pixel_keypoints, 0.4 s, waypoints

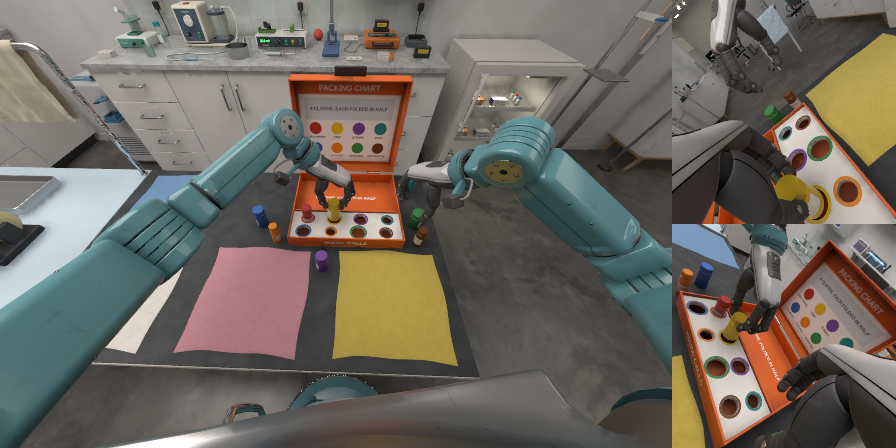R 174 -41 504, 0 62 79, -47 -70 55, 53, tips 15 13 124, 21 81 126, 4 81 125. L -3 -52 582, -1 63 78, -100 5 -5, 25, tips 15 -24 124, 21 -64 126, 4 -65 125. Base. Head -8 52. Camera 524, 0 -62 -79

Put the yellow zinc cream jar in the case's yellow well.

R594405500588490496565455503t500500500i500500500m500500500 L499416516493472513504472512t501486497i499510497m500503499 B500500500
